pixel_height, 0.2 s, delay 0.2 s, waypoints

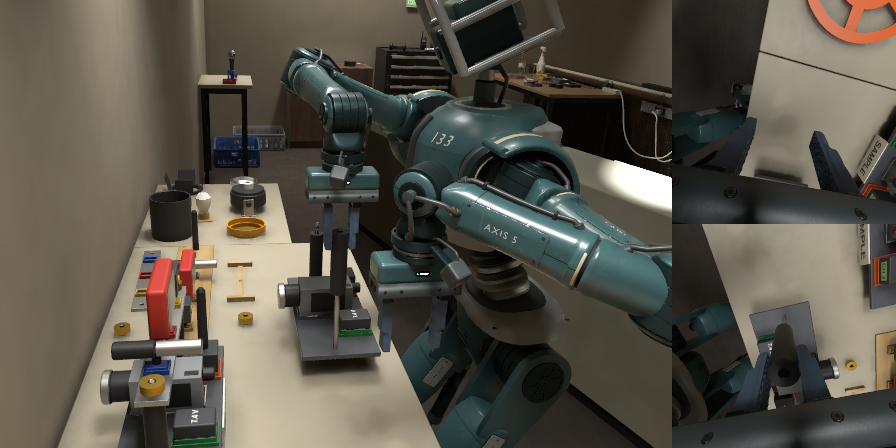R 20 375 917, 0 100 -1, -99 0 -16, 27. L 114 425 704, 0 100 -1, -98 0 -19, 57. Base. Camera 628, 1 35 94, 100 -4 0

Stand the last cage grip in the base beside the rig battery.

R336296151499501501489 L409338203500501500500 B500500500
